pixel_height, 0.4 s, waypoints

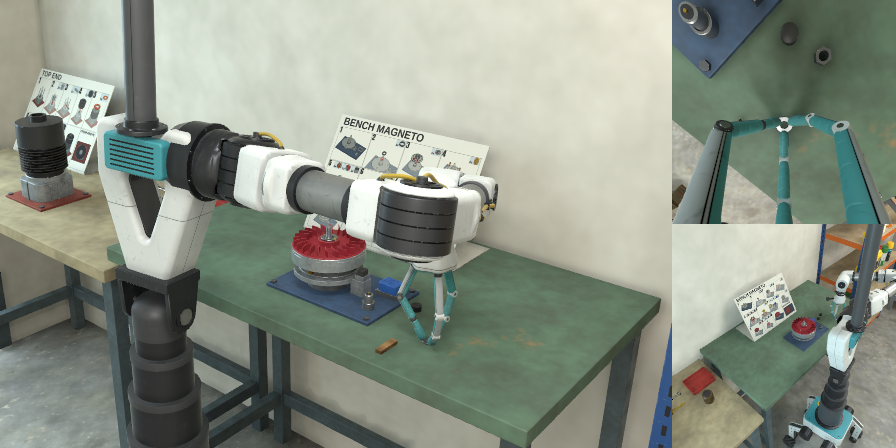R 182 778 1345, 0 100 0, 93 0 -36, 14, tips 0 -12 199, 12 7 199, -13 8 199. Base. Camera 791, 0 38 92, 100 -1 0

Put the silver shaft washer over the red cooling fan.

R421314048500500500486t500509498i488493496m512493496 B500500500
